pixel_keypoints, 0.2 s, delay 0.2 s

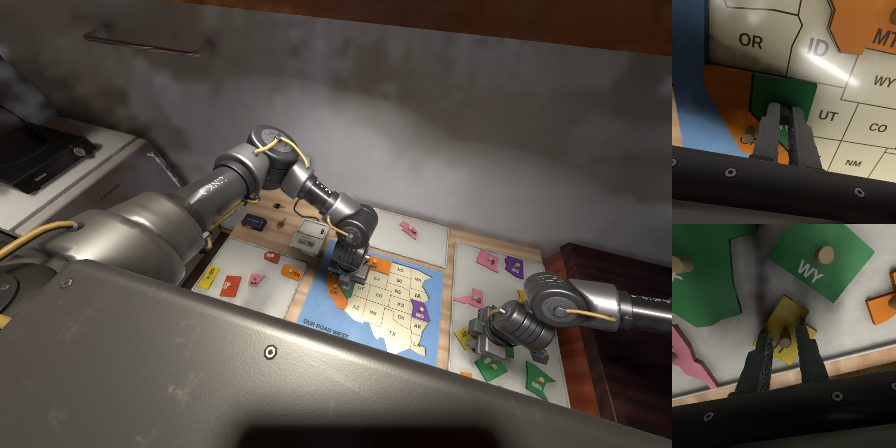R 378 319 626, 1 56 83, -40 76 -51, 24. L 36 181 715, 0 56 83, 93 30 -20, 10. Base. Camera 727, 0 -56 -83

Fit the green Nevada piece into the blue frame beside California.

R659659502634664492633675511 L512561501517587500504580504 B500500500
